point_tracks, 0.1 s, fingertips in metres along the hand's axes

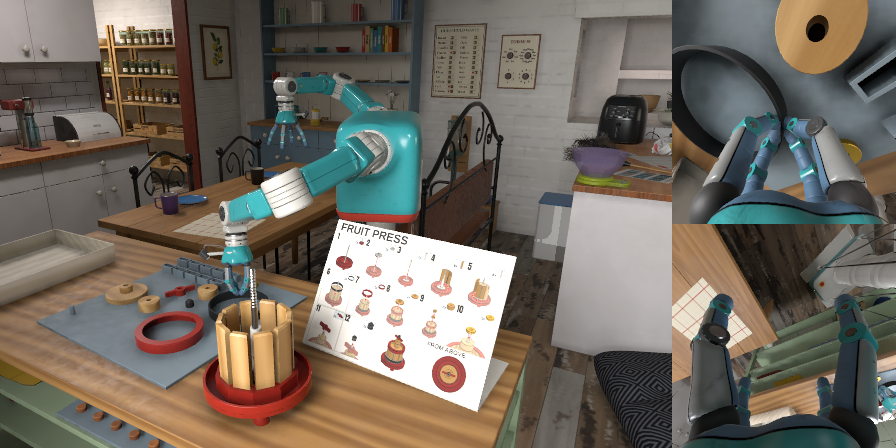R -189 -314 1955, 0 95 31, -17 31 -94, 126, tips 0 -73 123, 72 0 123, 0 72 123, -72 0 123. L -265 182 1375, 4 100 9, -81 -2 58, 1, tips 0 6 122, 8 0 122, 0 -8 123, -7 0 123. Base. Camera 632, 0 -95 -31
0: (285.4, 110.7, 1.917)
1: (291.1, 139.3, 2.023)
2: (281.4, 145.3, 1.886)
3 thumb: (0.000, -0.073, 0.123)
4 index: (0.072, 0.000, 0.123)
5 middle: (0.000, 0.072, 0.123)
6 ring: (-0.072, 0.000, 0.123)
10: (235.8, 246.1, 1.365)
11: (235.7, 289.2, 1.381)
12: (241.1, 290.0, 1.369)
13 thumb: (0.000, 0.006, 0.122)
14 index: (0.008, 0.000, 0.122)
15 middle: (0.000, -0.008, 0.123)
16 ring: (-0.007, 0.000, 0.123)
base: (0.000, 0.000, 0.000)

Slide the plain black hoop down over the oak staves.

0: (285.4, 110.7, 1.917)
1: (291.1, 139.3, 2.023)
2: (281.4, 145.3, 1.887)
10: (235.7, 245.9, 1.365)
11: (235.7, 289.0, 1.381)
12: (240.8, 289.7, 1.369)
13 thumb: (0.000, -0.013, 0.109)
14 index: (-0.018, 0.000, 0.101)
15 middle: (0.000, 0.020, 0.100)
16 ring: (0.022, 0.000, 0.099)
